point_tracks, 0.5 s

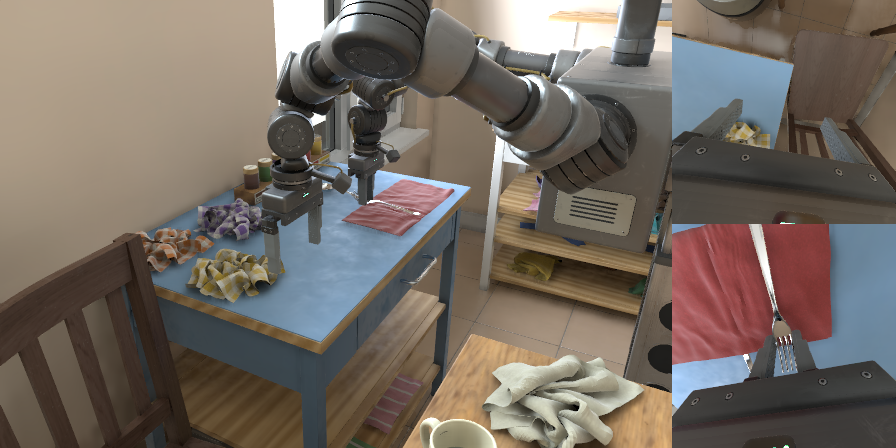R 77 -67 1501, 0 90 43, -51 37 -78, 24. L -69 45 991, 1 90 43, -51 37 -78, 110. Base. Camera 1385, -1 -90 -43
0: (365.8, 152.4, 1.450)
1: (368.9, 194.2, 1.518)
2: (360.8, 200.0, 1.484)
10: (291.7, 183.4, 0.940)
11: (271.6, 265.9, 0.941)
12: (315.0, 234.7, 1.042)
base: (0.000, 0.000, 0.000)

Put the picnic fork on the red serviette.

0: (362.6, 160.3, 1.461)
1: (365.4, 202.0, 1.526)
2: (358.2, 206.9, 1.498)
10: (291.7, 183.4, 0.940)
11: (271.7, 265.9, 0.941)
12: (315.0, 234.7, 1.042)
